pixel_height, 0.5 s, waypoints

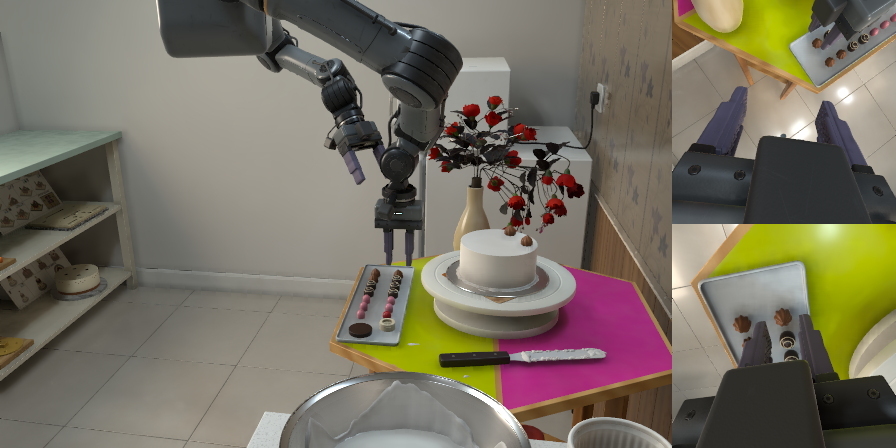R 116 505 1204, 0 100 1, 98 0 -20, 30. L 75 370 1377, 35 78 -51, -82 0 -57, 70. Base. Camera 553, -1 33 94, 100 3 0

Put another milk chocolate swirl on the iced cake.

R397268023499501500493 L373173183 B500500500
